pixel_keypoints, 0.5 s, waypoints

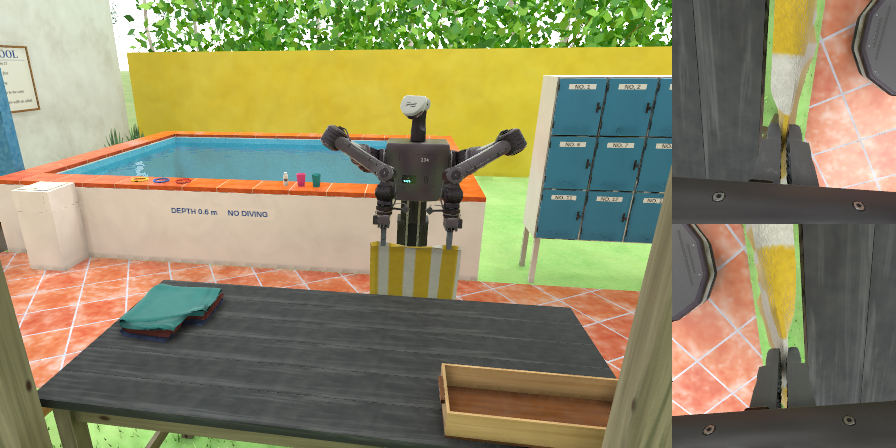R 195 77 1855, -1 98 20, -15 19 -97, 4. L 456 90 1817, -2 98 20, 15 -19 97, 5. Base. Camera 898, -1 -94 -34

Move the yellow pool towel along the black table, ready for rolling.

R547485499546526496546527502 L613489499611531496611533502 B548500499
